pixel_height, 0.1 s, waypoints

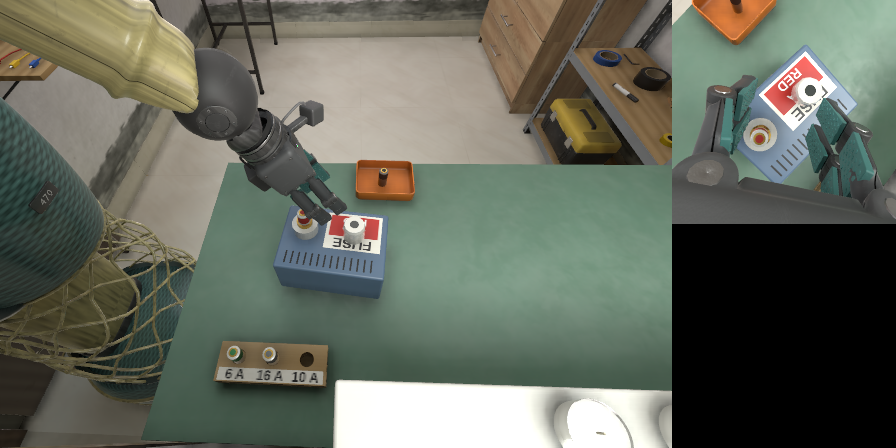R -34 395 325, 41 90 16, 38 -1 -92, 62. Camera 599, -2 83 56, 100 3 0

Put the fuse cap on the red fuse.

R340199199488496528505
